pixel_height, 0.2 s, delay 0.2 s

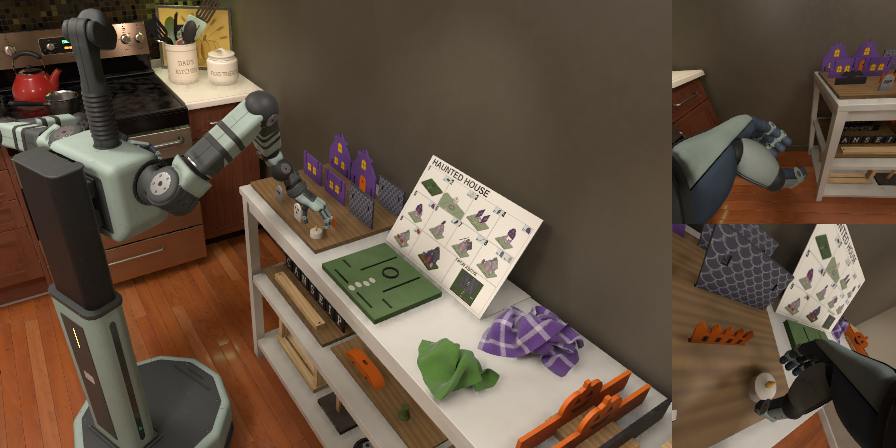R -35 878 1371, 5 100 3, 95 -3 -32, 57, tips 13 5 104, 18 74 105, 3 74 105, -10 75 102. L -635 864 1715, 57 72 -40, -57 0 -82, 33, tips 13 -16 104, 18 -62 105, 3 -63 105, -10 -63 102. Base. Camera 943, 2 54 84, 100 -3 0

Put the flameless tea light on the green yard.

R315229038500500500493t500505500i500497500m500497500r500496500 L152163079500500500501t500500500m500501500r500500500 B500500500
